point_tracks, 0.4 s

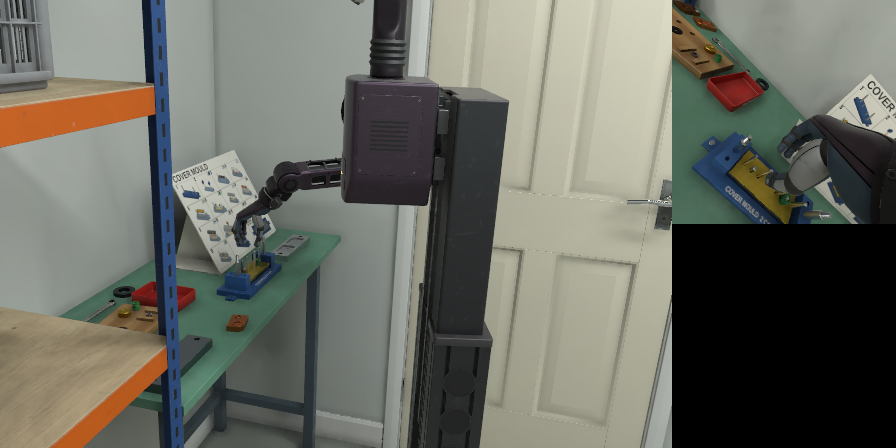R -225 45 1644, -4 95 30, -98 -10 18, 29, tips 13 18 105, 17 60 105, 4 60 106, -11 61 102, -23 62 92. Base. Camera 663, 4 -95 -30
0: (247.7, 195.7, 1.607)
1: (256.6, 241.6, 1.639)
2: (238.6, 239.6, 1.648)
3: (0.013, 0.018, 0.105)
4: (0.017, 0.060, 0.105)
5: (0.004, 0.060, 0.106)
6: (-0.011, 0.061, 0.102)
7: (-0.023, 0.062, 0.092)
base: (0.000, 0.000, 0.000)

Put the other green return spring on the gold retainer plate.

0: (213.5, 203.6, 1.545)
1: (224.1, 250.8, 1.580)
2: (204.7, 249.4, 1.584)
3: (0.013, 0.019, 0.105)
5: (0.004, 0.060, 0.105)
